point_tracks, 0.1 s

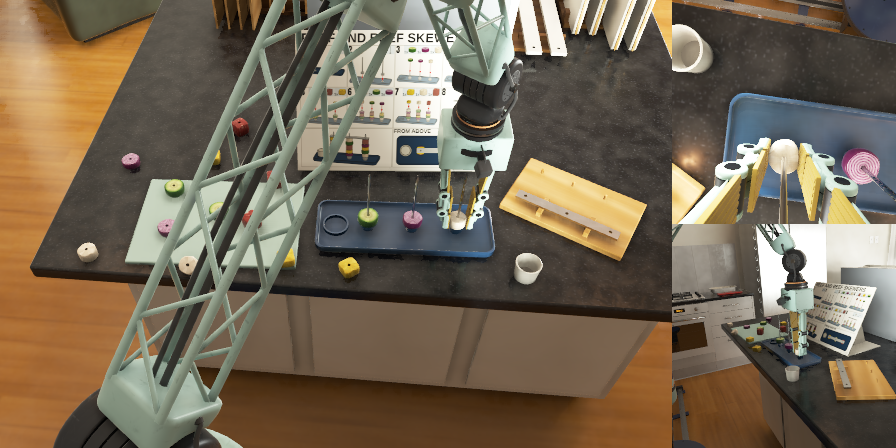R 244 -18 1279, 1 65 76, -100 -3 4, 34. Camera 1018, -1 -65 -76
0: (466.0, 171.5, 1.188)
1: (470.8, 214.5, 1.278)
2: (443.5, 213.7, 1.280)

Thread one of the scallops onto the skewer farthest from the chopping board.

0: (465.9, 171.8, 1.189)
1: (469.9, 214.9, 1.279)
2: (444.2, 214.0, 1.281)
